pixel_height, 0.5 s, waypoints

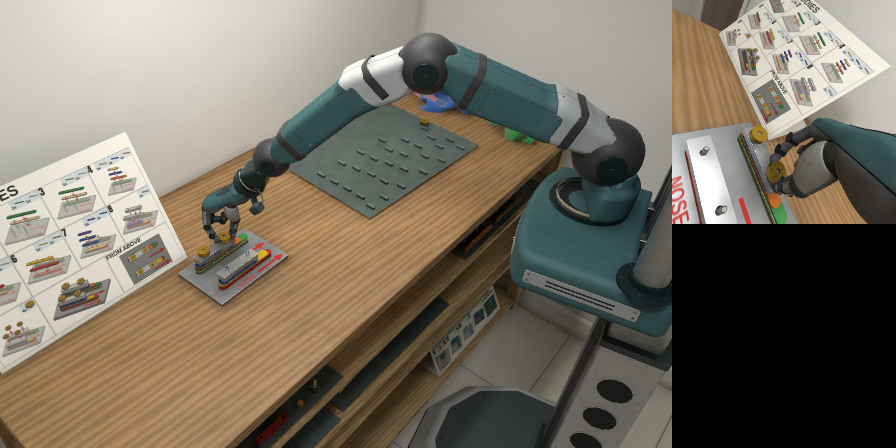R -218 856 986, 1 100 0, -98 1 20, 4, tips 3 33 125, 28 59 125, 7 45 69. Base. Camera 924, 2 64 77, 100 -3 0

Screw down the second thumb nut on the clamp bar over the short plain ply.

R223234067500500500496t515510496i490490496m500500500 B500500500
